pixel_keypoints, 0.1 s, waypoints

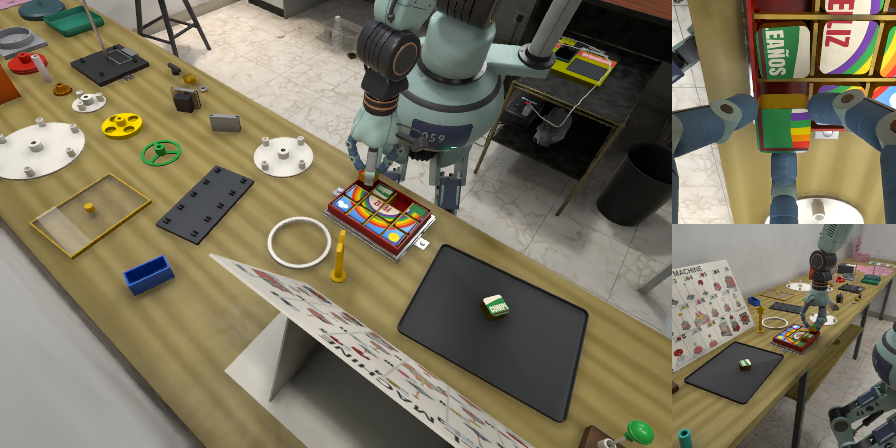R 70 -108 796, -4 63 77, -94 25 -25, 35, tips 0 -26 146, 22 12 146, -22 13 146. Base. Camera 609, 4 -63 -78

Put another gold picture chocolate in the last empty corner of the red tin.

R540348504543417501524424506t500505498i493496497m507496497 B500500500
